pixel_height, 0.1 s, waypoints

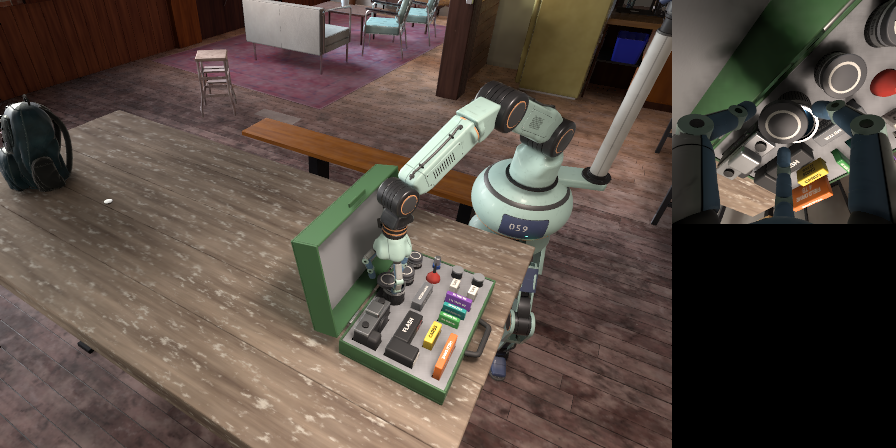R 149 804 834, 0 100 0, 96 0 -28, 70, tips 0 -43 146, 37 21 147, -37 21 147. Base. Camera 921, 1 60 80, 100 -1 0

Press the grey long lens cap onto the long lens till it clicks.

R388277117500499500499t500500501i500500500m500500500 B499500500
